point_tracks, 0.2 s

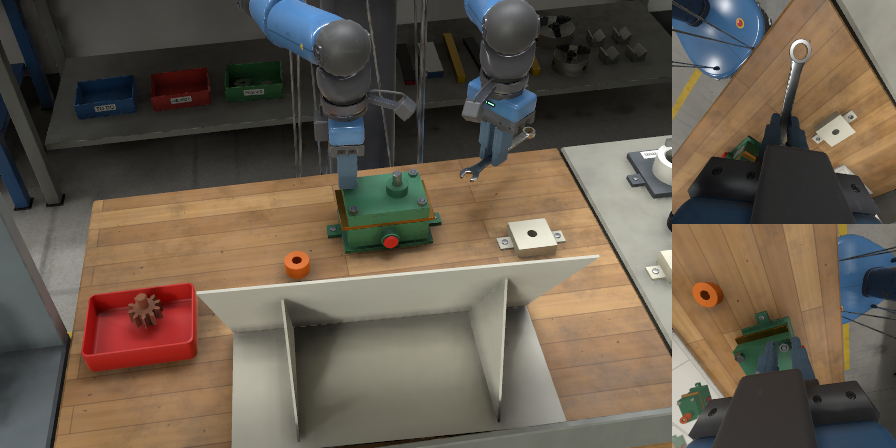R 18 -77 1151, 4 72 70, -4 -70 72, 22. L 251 -113 1179, 4 72 69, 66 50 -56, 13. Base. Camera 839, -4 -72 -70
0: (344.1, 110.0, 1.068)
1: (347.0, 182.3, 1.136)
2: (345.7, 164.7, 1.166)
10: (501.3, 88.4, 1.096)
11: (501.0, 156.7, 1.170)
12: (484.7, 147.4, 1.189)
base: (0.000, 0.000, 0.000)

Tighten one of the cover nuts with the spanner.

0: (343.0, 102.8, 1.055)
1: (347.3, 183.7, 1.112)
2: (343.4, 151.9, 1.166)
10: (497.9, 87.1, 1.096)
11: (494.7, 153.6, 1.173)
12: (484.8, 148.0, 1.185)
